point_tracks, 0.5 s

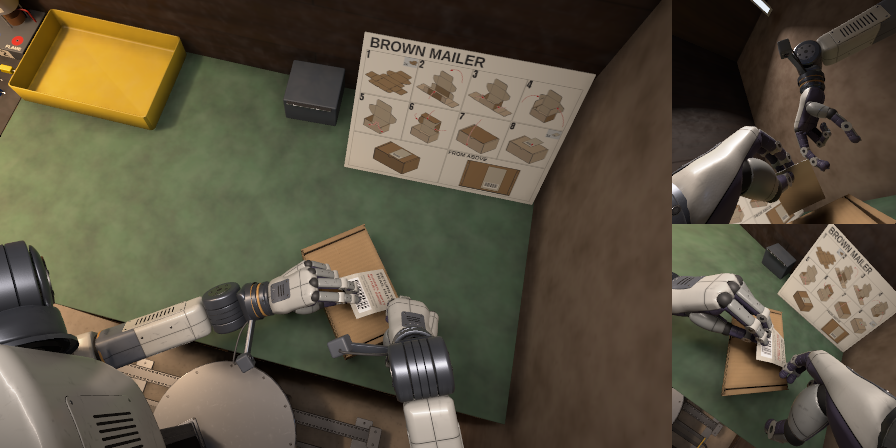R 95 192 813, -5 54 84, 17 -83 54, 60, tips 15 9 124, 24 84 125, 6 84 125, -10 40 66, -21 39 59. L 26 124 836, 93 5 36, -35 46 82, 0, tips 15 -41 123, 24 -52 124, 6 -52 125, -11 -43 56, -22 -42 51. Base. Camera 1871, 1 -33 -94
0: (404.0, 310.2, 0.712)
1: (389.1, 361.3, 0.791)
2: (394.0, 315.9, 0.834)
3: (0.015, 0.009, 0.124)
4: (0.024, 0.084, 0.125)
5: (0.006, 0.084, 0.125)
6: (-0.010, 0.040, 0.066)
7: (-0.021, 0.039, 0.059)
10: (282.5, 294.8, 0.792)
11: (348.0, 296.8, 0.844)
12: (352.3, 292.9, 0.828)
13: (0.015, -0.041, 0.123)
14: (0.024, -0.052, 0.124)
15: (0.006, -0.052, 0.125)
16: (-0.011, -0.043, 0.056)
17: (-0.022, -0.042, 0.051)
base: (0.000, 0.000, 0.000)

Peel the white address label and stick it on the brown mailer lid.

0: (391.0, 281.6, 0.748)
1: (378.5, 333.4, 0.827)
2: (383.1, 291.1, 0.870)
10: (277.1, 302.6, 0.828)
11: (341.4, 302.6, 0.876)
12: (345.0, 299.0, 0.859)
13: (0.016, -0.048, 0.121)
14: (0.023, -0.049, 0.123)
15: (0.006, -0.049, 0.123)
16: (-0.010, -0.043, 0.056)
17: (-0.021, -0.042, 0.051)
